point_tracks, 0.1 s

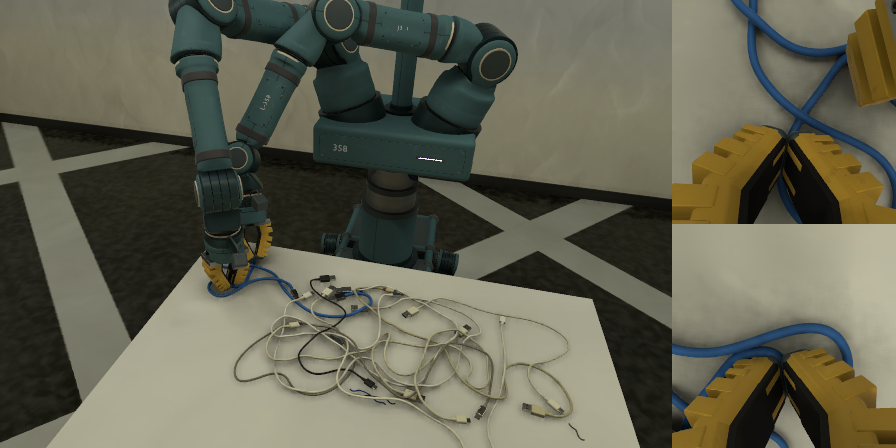R -207 107 939, -4 84 55, -79 31 -53, 0. L -168 62 1005, 13 99 6, -95 14 -29, 0. Camera 611, 3 -84 -53
0: (221.8, 226.6, 0.873)
1: (232.1, 276.6, 0.944)
2: (222.7, 280.5, 0.933)
10: (245.2, 195.2, 0.998)
11: (248.6, 253.9, 1.002)
12: (258.2, 252.4, 1.008)

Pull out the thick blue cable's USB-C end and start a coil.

0: (220.8, 226.9, 0.872)
1: (232.9, 274.6, 0.950)
2: (219.5, 284.6, 0.923)
10: (245.3, 195.7, 0.998)
11: (248.6, 254.3, 1.003)
12: (258.3, 252.8, 1.008)
